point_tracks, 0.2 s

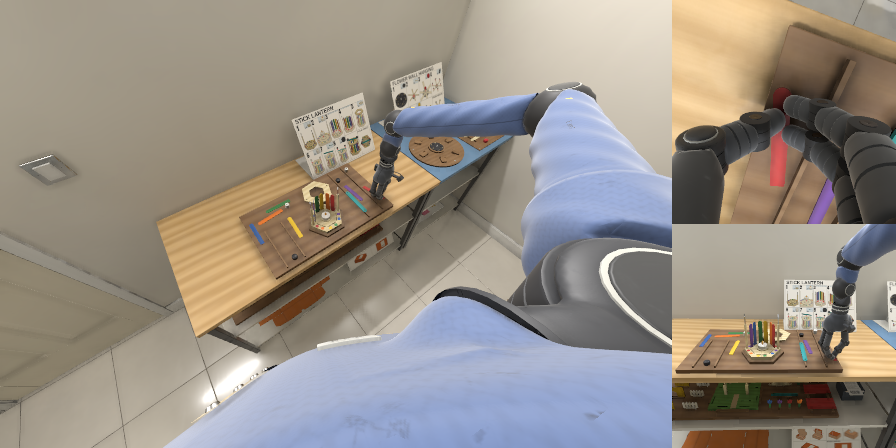R 208 -146 1119, 0 56 83, -64 64 -43, 0, tips 0 -10 176, 15 9 177, -15 9 177. Base. Head -20 55. Camera 883, 0 -57 -82
0: (383.0, 173.8, 1.020)
1: (380.0, 191.1, 1.123)
2: (377.7, 193.6, 1.115)
3: (0.000, -0.010, 0.176)
4: (0.015, 0.009, 0.177)
5: (-0.015, 0.009, 0.177)
base: (0.000, 0.000, 0.000)
head: (-0.346, 0.962)

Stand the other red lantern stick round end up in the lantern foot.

3: (0.000, -0.003, 0.173)
4: (0.015, 0.003, 0.176)
5: (-0.015, 0.003, 0.176)
head: (-0.344, 0.961)
